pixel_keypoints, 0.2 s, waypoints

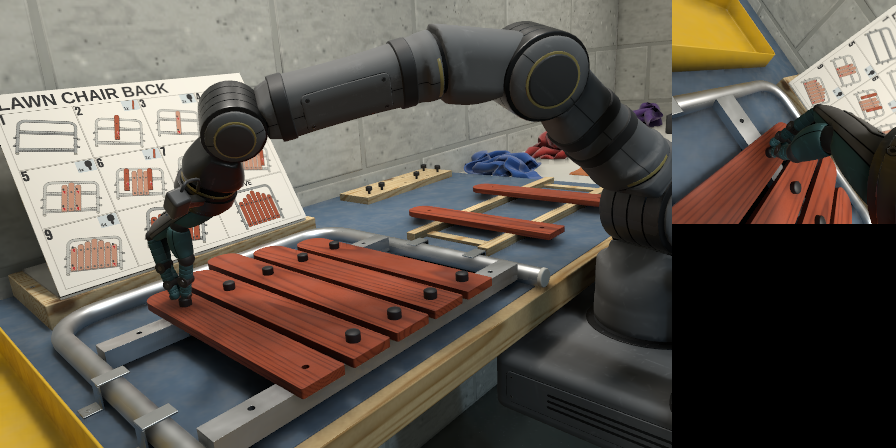R -181 75 633, 9 96 27, -83 -8 55, 0, tips 12 34 105, 21 43 106, 6 45 106. Base. Camera 289, -10 -96 -27

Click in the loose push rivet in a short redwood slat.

R329455502353605503342602503t501511496i498494498m499494497 B500500500
